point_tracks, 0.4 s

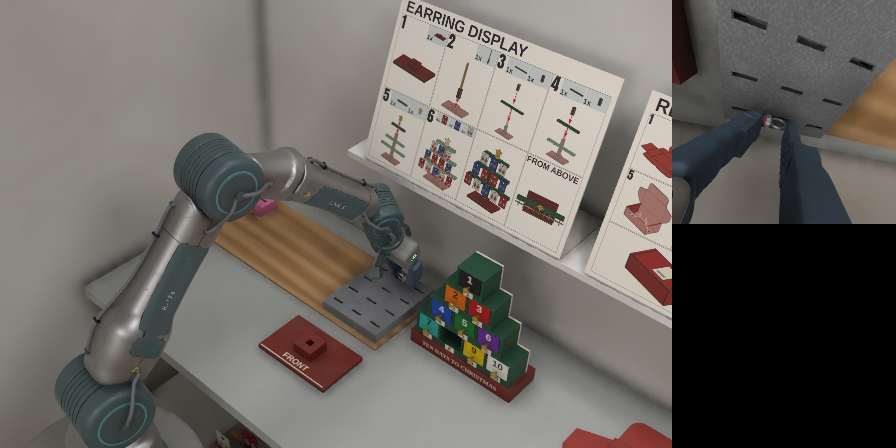R 128 92 1861, 21 46 86, -75 -49 45, 28. Base. Camera 1277, 0 -78 -62
0: (388.7, 241.9, 1.758)
1: (407.5, 274.5, 1.850)
2: (389.1, 262.4, 1.872)
base: (0.000, 0.000, 0.000)

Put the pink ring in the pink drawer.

0: (369.5, 225.1, 1.735)
1: (389.4, 257.2, 1.830)
2: (370.5, 250.5, 1.846)
